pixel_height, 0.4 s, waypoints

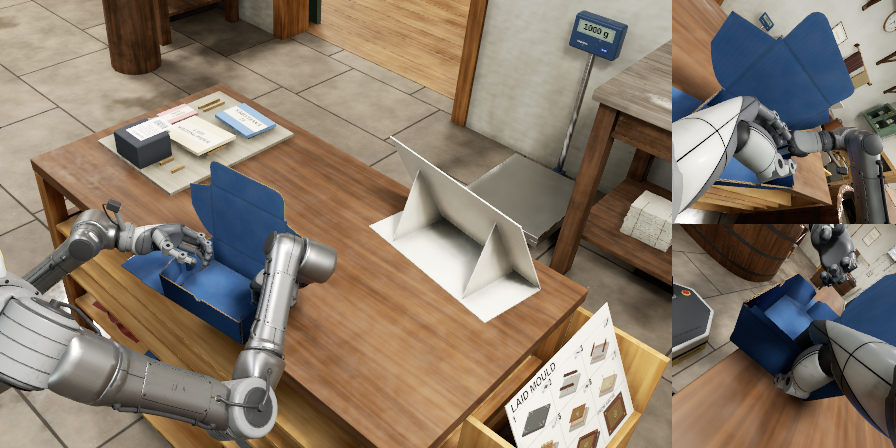R -92 1168 1131, 4 100 5, -86 1 51, 5, tips 17 41 133, 25 62 135, 7 61 134, -11 60 132. L -245 1027 1155, 80 11 -58, -54 -25 -80, 32, tips 15 -27 134, 25 -75 135, 7 -74 135, -11 -75 132. Base. Camera 1189, 3 63 78, 100 -5 0

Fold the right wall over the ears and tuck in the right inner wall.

R270313018500500500495t494513495i499493497m500496498r500499499 L230279163488501515501t500500500i500500500m500500500r500500500 B500500500
